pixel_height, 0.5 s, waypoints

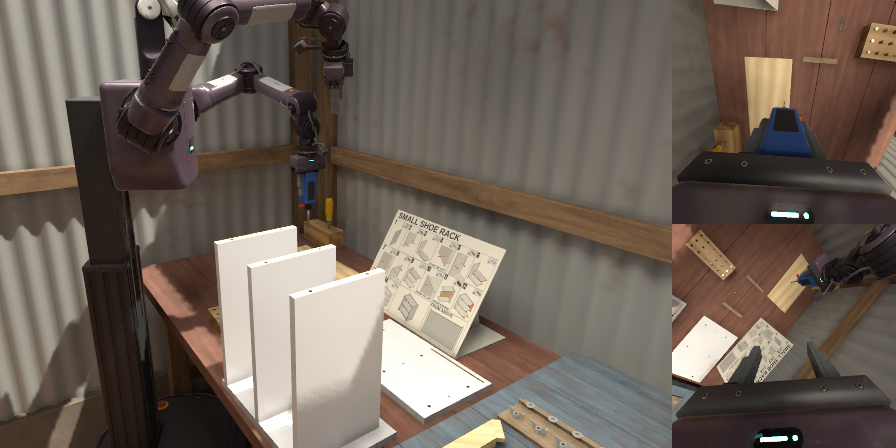R 3 101 1348, 5 91 40, 9 -40 91, 66. L -90 411 1613, 0 100 0, -83 0 -55, 42. Base. Camera 711, 0 31 95, 100 -1 0

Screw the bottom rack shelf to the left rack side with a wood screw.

R336101609500500500499 L301205300499501499490
